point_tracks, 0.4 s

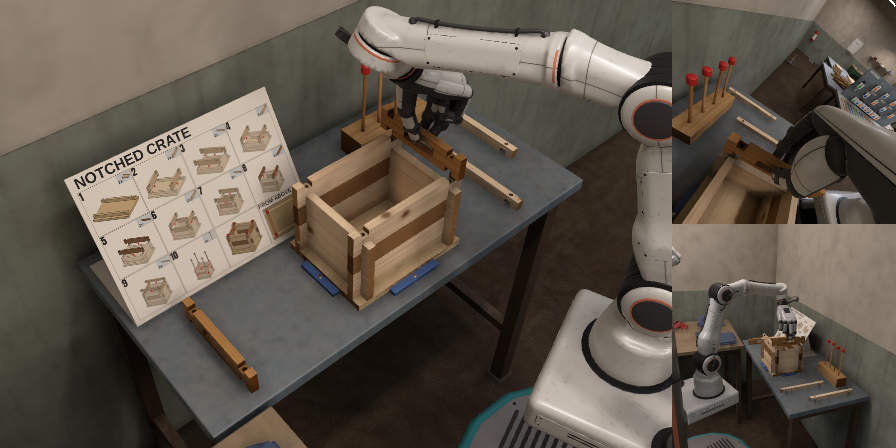R 163 -176 1393, 0 69 73, 79 -44 42, 10, tips 21 50 176, 33 81 179, 9 81 178, -14 61 79, -31 59 72. Base. Camera 1925, 0 -69 -72
0: (428.0, 75.1, 1.306)
1: (416.3, 131.7, 1.387)
2: (428.2, 125.4, 1.400)
3: (0.021, 0.050, 0.176)
4: (0.033, 0.081, 0.179)
5: (0.009, 0.081, 0.178)
6: (-0.014, 0.061, 0.079)
7: (-0.031, 0.059, 0.072)
base: (0.000, 0.000, 0.000)

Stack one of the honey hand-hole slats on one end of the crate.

0: (427.6, 80.6, 1.312)
1: (417.2, 134.7, 1.396)
2: (425.1, 130.4, 1.405)
3: (0.024, 0.076, 0.167)
4: (0.031, 0.065, 0.172)
5: (0.008, 0.068, 0.171)
7: (-0.030, 0.059, 0.073)
